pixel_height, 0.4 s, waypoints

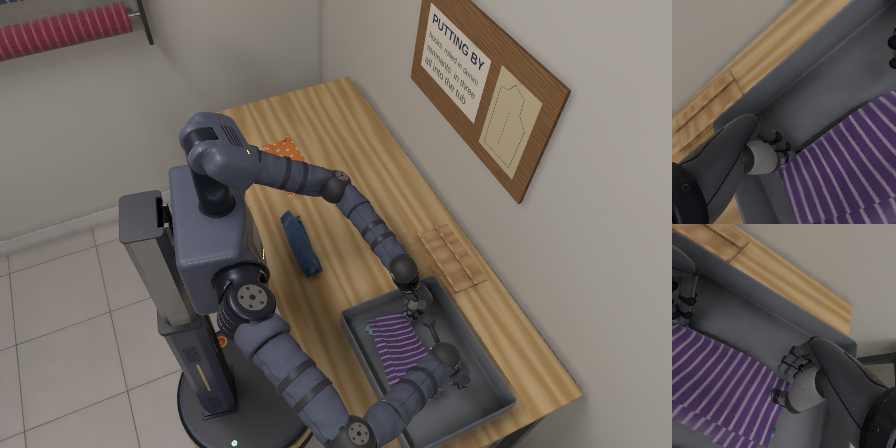R 285 1350 542, -31 95 0, 90 30 31, 26, tips 15 26 124, 21 67 125, 4 67 125, -12 68 122, -28 70 109. L 229 1382 729, -29 94 -20, -89 -34 -29, 0, tips 13 -45 124, 22 -48 125, 7 -50 127, -12 -44 120, -28 -49 109. Base. Camera 1414, 1 79 61, 100 -1 0

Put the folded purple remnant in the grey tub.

R438374065501500499501t500499500i500500500m499500501r500500500l500500500 L409315035500500499500t506465481i496520489m498512492r500501499l500500500 B500500500
